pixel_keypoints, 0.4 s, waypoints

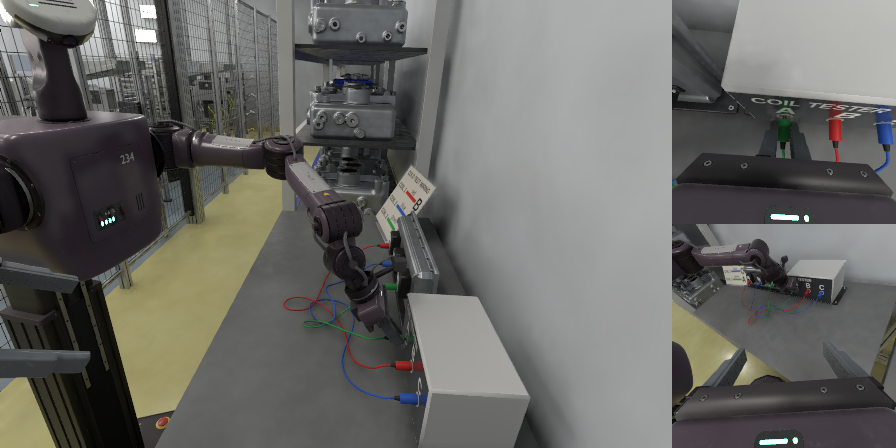R -291 103 389, 58 30 76, 56 53 -64, 110. L 126 234 752, 53 79 30, -6 39 -92, 15. Base. Camera 1433, 3 -92 -40

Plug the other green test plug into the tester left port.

R105617500230583500239710500 L536602500565669510565659491 B500500500
